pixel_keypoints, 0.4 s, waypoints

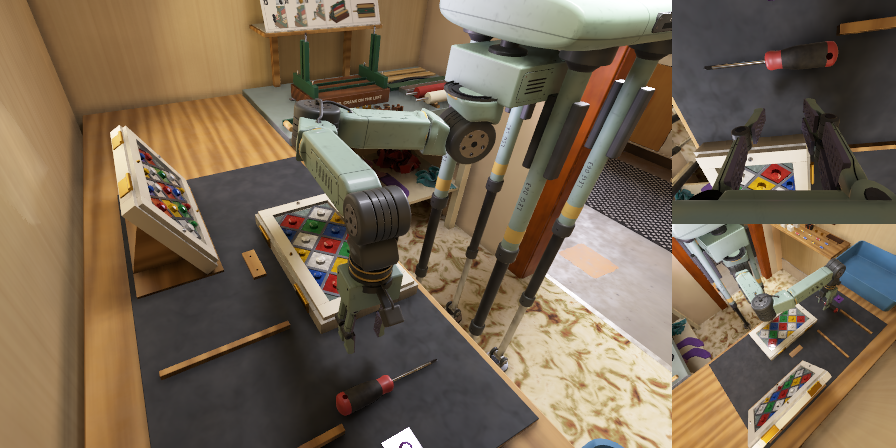R 46 181 633, -2 79 62, -93 21 -30, 48. Base. Camera 622, 3 -79 -61

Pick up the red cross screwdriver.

R529607461530658489518707438 B500500500
